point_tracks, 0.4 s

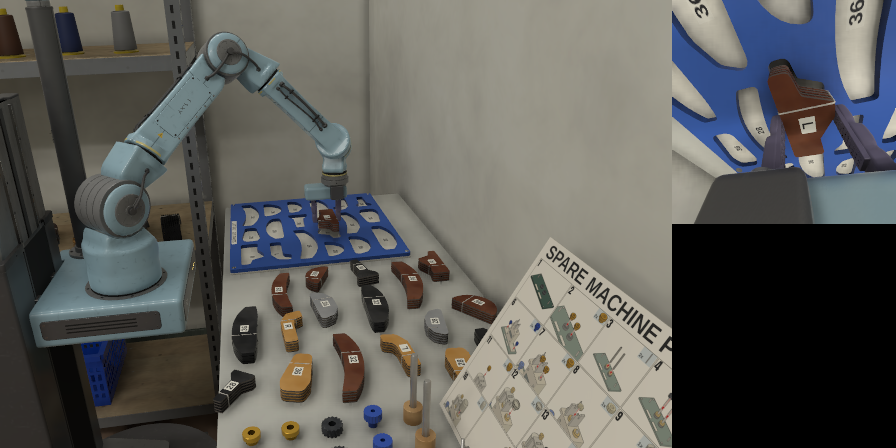R 0 -21 1495, 3 93 38, -99 7 -11, 48. Base. Camera 1367, -3 -93 -37
0: (333.6, 170.4, 1.450)
1: (347.9, 213.9, 1.499)
2: (321.8, 215.8, 1.492)
base: (0.000, 0.000, 0.000)

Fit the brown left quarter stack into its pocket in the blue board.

0: (334.3, 174.4, 1.455)
1: (346.7, 217.8, 1.504)
2: (324.3, 219.4, 1.497)
